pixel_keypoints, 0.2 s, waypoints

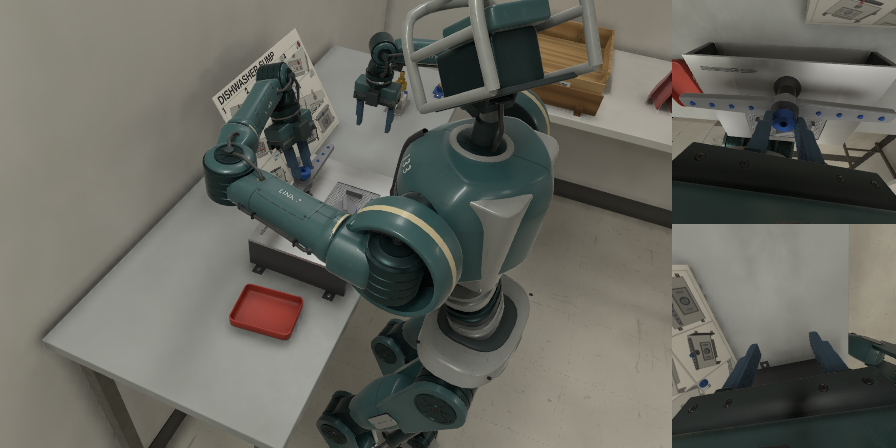R 99 -263 1410, -6 72 69, 92 31 -25, 68. L -76 -124 1202, 23 82 52, 55 -55 62, 31. Base. Camera 913, 6 -72 -69

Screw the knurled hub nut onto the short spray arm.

R541288500 L458337511470414492461417512 B500500500
